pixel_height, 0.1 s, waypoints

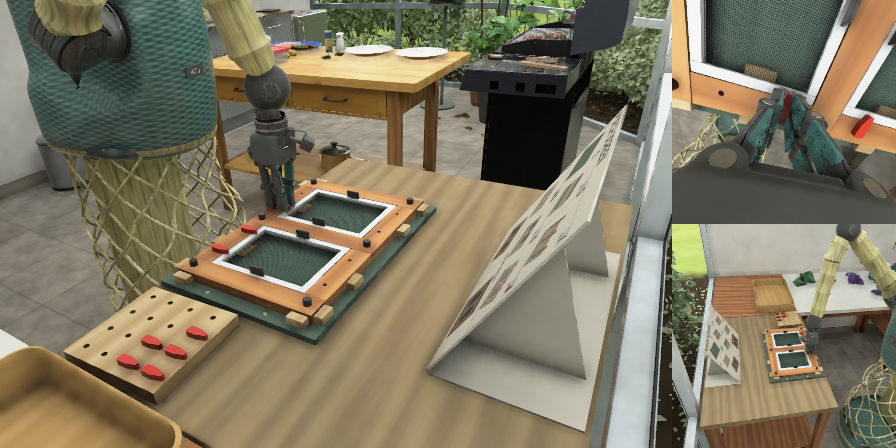R -141 442 933, 0 100 0, -52 0 -85, 13. Base. Camera 493, -3 48 88, 100 5 0

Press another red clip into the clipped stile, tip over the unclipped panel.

R280201044500500500487 B500500500
